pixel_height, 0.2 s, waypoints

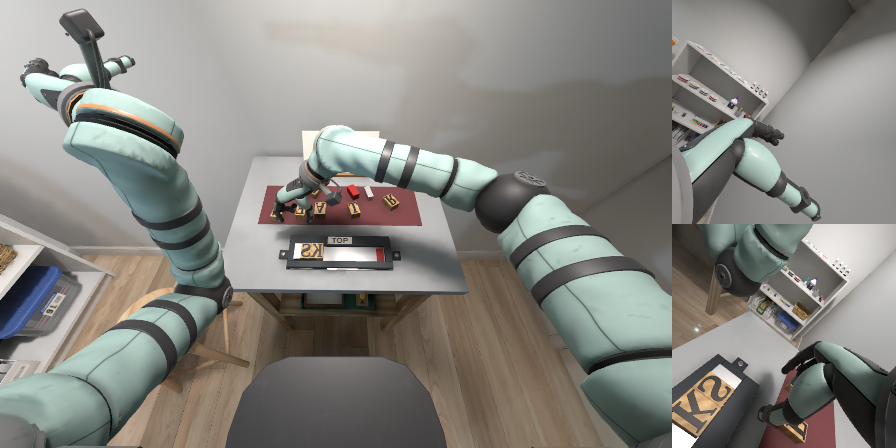R -97 430 302, 0 99 -15, -100 0 6, 34, tips 13 7 104, 12 71 105, 6 37 63. L -334 130 342, -21 3 98, 98 0 21, 81, tips 13 10 103, 18 -89 104, 3 -89 105. Base. Head 0 45. Camera 499, 0 83 56, 100 0 0

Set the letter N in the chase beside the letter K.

R289213069477557508499t500500500i500500500m500500500 L084065369500500500500 B500500501 E505500
